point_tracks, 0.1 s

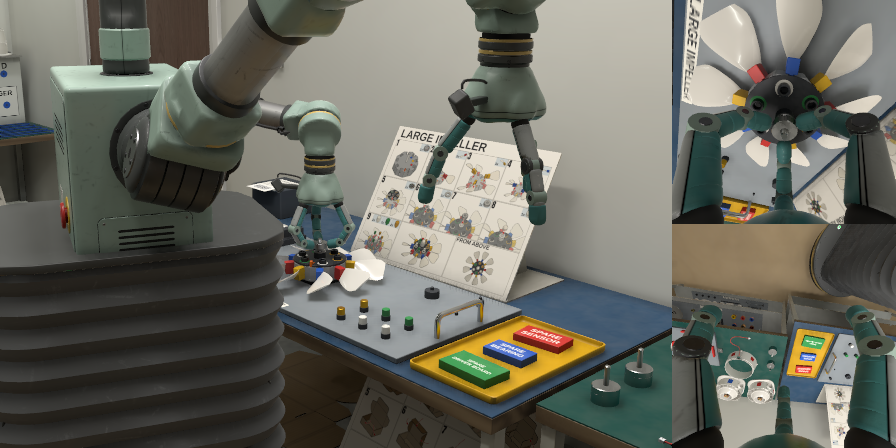R 186 -33 1013, 0 96 27, -36 -26 90, 142, tips 0 -82 147, 71 41 147, -71 41 147. L -31 44 1712, 0 96 27, -15 -26 95, 30, tips 0 23 132, 20 -12 132, -20 -12 133. Base. Camera 584, 0 -96 -27
0: (502.2, 89.8, 0.980)
1: (535.9, 211.5, 0.940)
2: (462.2, 179.5, 1.085)
3: (0.000, -0.082, 0.147)
4: (0.071, 0.041, 0.147)
5: (-0.071, 0.041, 0.147)
10: (318.8, 185.4, 1.680)
11: (317.2, 241.8, 1.736)
12: (320.7, 249.3, 1.688)
13: (0.000, 0.023, 0.132)
14: (0.020, -0.012, 0.132)
15: (-0.020, -0.012, 0.133)
base: (0.000, 0.000, 0.000)

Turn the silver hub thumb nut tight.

0: (502.2, 89.7, 0.980)
1: (535.7, 211.5, 0.940)
2: (462.1, 179.3, 1.086)
10: (318.7, 185.6, 1.680)
11: (309.3, 243.2, 1.728)
12: (328.6, 248.2, 1.696)
15: (-0.020, -0.011, 0.133)
